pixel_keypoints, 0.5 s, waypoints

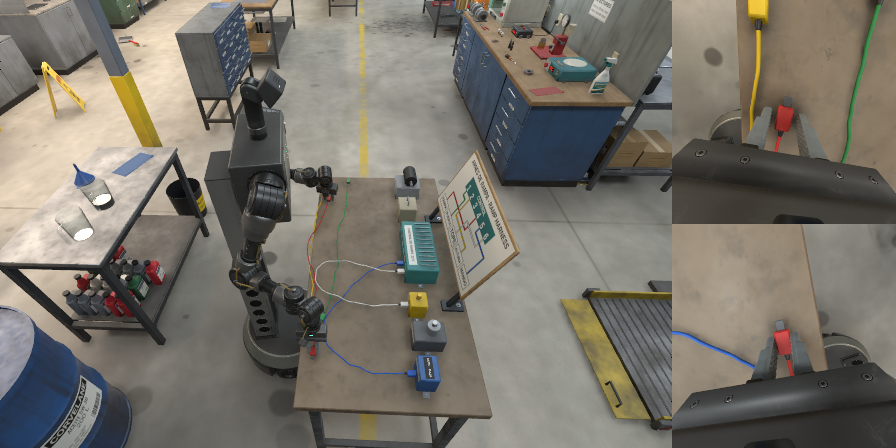R -88 482 1337, 1 86 50, -100 -3 6, 19. L -40 -145 1958, 8 50 86, 97 15 -17, 35. Base. Camera 2163, -2 -70 -71

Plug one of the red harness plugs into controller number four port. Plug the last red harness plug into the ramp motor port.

R475653500478686500474686500 L490441500494460501490460498 B500500500
